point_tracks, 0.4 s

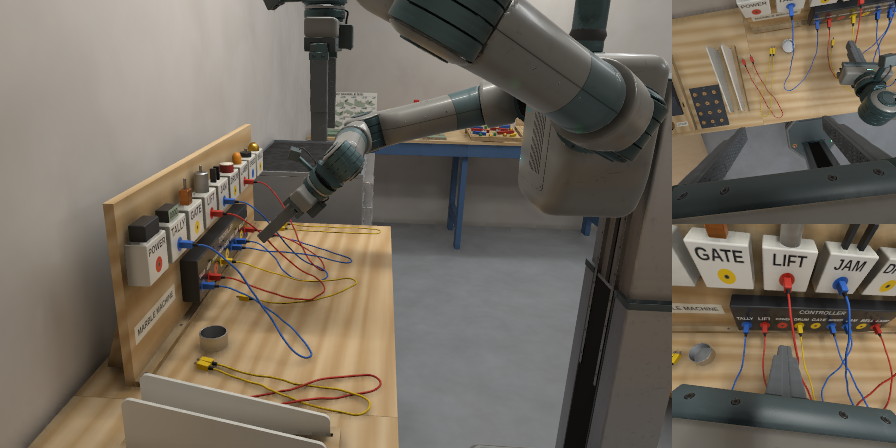R -162 26 1230, -69 61 39, 25 -31 92, 0. L -20 -160 884, -1 95 31, 8 -31 95, 128. Base. Camera 583, 1 -95 -31
0: (298.8, 201.6, 1.183)
1: (262.3, 235.8, 1.221)
2: (265.6, 232.9, 1.239)
10: (323.4, 49.0, 0.846)
11: (327.3, 119.9, 0.954)
12: (317.9, 132.7, 0.814)
base: (0.000, 0.000, 0.000)

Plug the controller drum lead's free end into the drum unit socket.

0: (288.0, 246.1, 1.216)
1: (250.8, 279.6, 1.244)
2: (258.6, 272.4, 1.284)
10: (323.3, 49.0, 0.847)
11: (327.3, 119.8, 0.955)
12: (317.8, 132.6, 0.815)
